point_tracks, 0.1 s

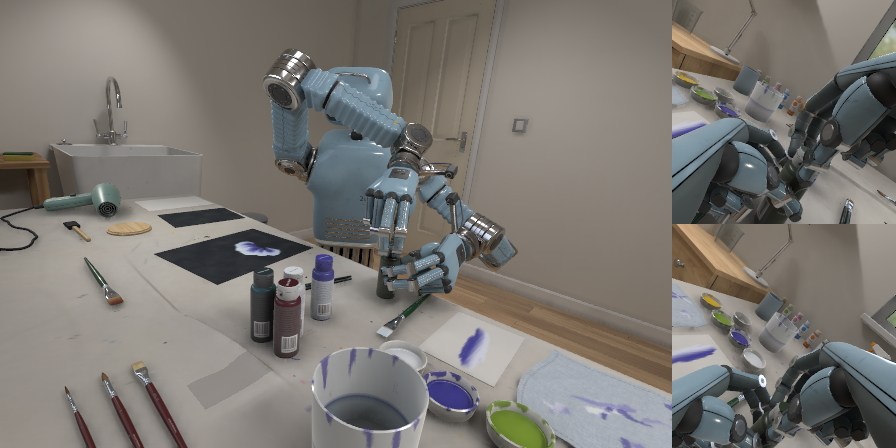R 100 41 605, -10 97 20, -33 16 -93, 18, tips 16 72 128, 25 105 127, 7 108 127, -9 62 64, -21 61 56. L 98 83 620, -94 21 26, 20 -25 95, 27, tips 17 -69 127, 26 -113 127, 7 -113 127, -10 -64 57, -22 -63 51. Camera 293, 7 -96 -27
0: (401.8, 177.9, 0.581)
1: (393.9, 244.0, 0.622)
2: (390.0, 248.7, 0.587)
3: (0.016, 0.072, 0.128)
4: (0.025, 0.105, 0.127)
5: (0.007, 0.108, 0.127)
6: (-0.009, 0.062, 0.064)
7: (-0.021, 0.061, 0.056)
10: (458.6, 256.8, 0.589)
11: (390.3, 264.3, 0.642)
12: (388.9, 274.3, 0.598)
13: (0.017, -0.069, 0.127)
14: (0.026, -0.113, 0.127)
15: (0.007, -0.113, 0.127)
16: (-0.010, -0.064, 0.057)
17: (-0.022, -0.063, 0.051)

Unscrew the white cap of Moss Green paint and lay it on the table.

0: (397.7, 177.6, 0.580)
1: (389.5, 244.6, 0.615)
2: (392.7, 248.0, 0.593)
3: (0.017, 0.090, 0.122)
4: (0.024, 0.098, 0.125)
5: (0.007, 0.097, 0.124)
6: (-0.009, 0.062, 0.060)
7: (-0.021, 0.061, 0.053)
10: (458.5, 257.0, 0.589)
11: (390.0, 266.0, 0.636)
12: (389.1, 272.8, 0.605)
13: (0.019, -0.087, 0.122)
14: (0.025, -0.099, 0.124)
15: (0.006, -0.100, 0.124)
16: (-0.010, -0.065, 0.057)
17: (-0.021, -0.063, 0.051)
